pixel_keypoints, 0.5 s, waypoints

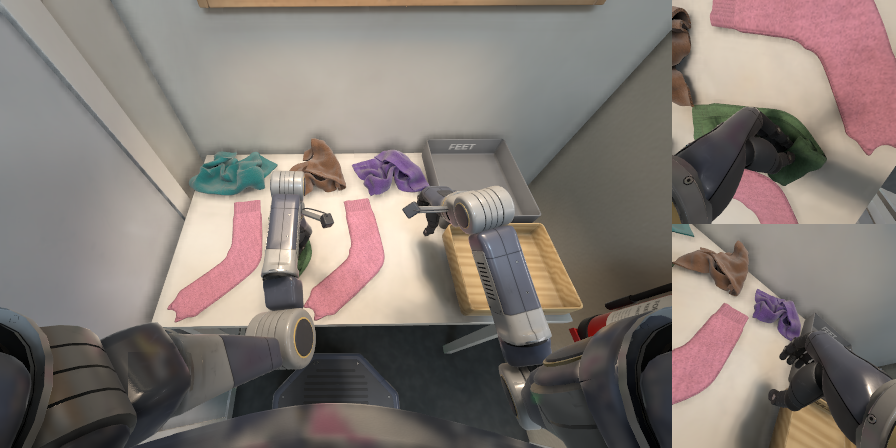R 218 -10 672, 0 52 85, -1 -85 52, 50, tips 15 14 125, 21 79 126, 4 79 125, -13 80 122, -27 82 110. L -121 89 745, -36 88 31, -38 16 -91, 2, tips 15 -35 126, 21 -52 126, 4 -51 127, -13 -47 121, -28 -49 109. Base. Head 0 58. Camera 1509, 0 -53 -85

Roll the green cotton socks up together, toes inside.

R602446500589509503584477497t500500500i500500500m500500500r500500500l500500500 L469489495451550488458545503t500504499i500489500m500489499r500486500l500481501 B500500500
